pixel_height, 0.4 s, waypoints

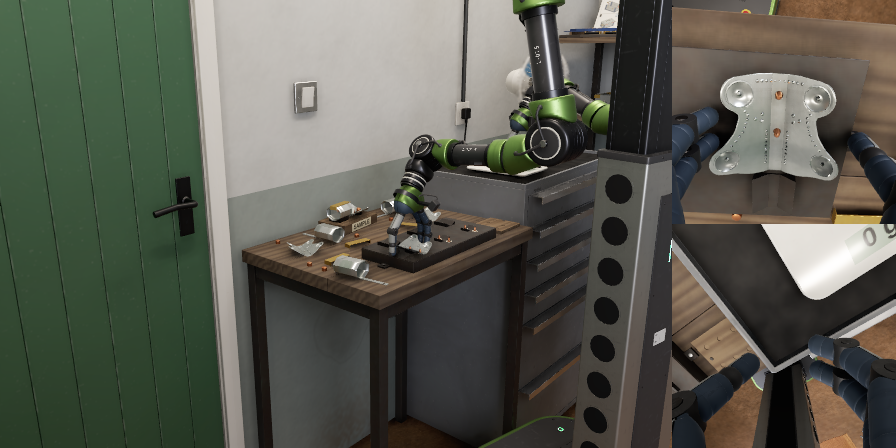R 559 370 1945, 0 100 0, 95 0 31, 39, tips 0 -29 145, 12 28 146, -12 28 146. L 173 511 1561, -1 100 0, -72 0 -70, 105, tips 0 62 145, 12 -60 146, -12 -61 146. Base. Camera 558, -1 28 96, 100 2 0

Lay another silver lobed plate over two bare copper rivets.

R521158188500500500499t500500500i500499500m500499500 L409241051500500499501t500501500i500499500m500500500 B500501500
